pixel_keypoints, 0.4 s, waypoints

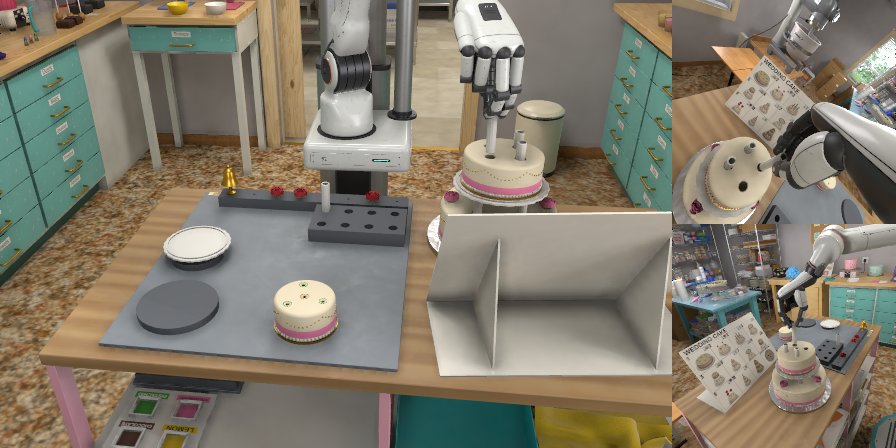R 288 -217 1154, 2 87 50, 18 49 -85, 7, tips 21 51 177, 33 80 178, 9 78 178, -14 61 80, -31 59 72. Base. Camera 694, -2 -87 -50

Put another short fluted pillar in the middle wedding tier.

R665229498654324498658329503t500509498i499495499m500495498r500500500l501500500 B500500500
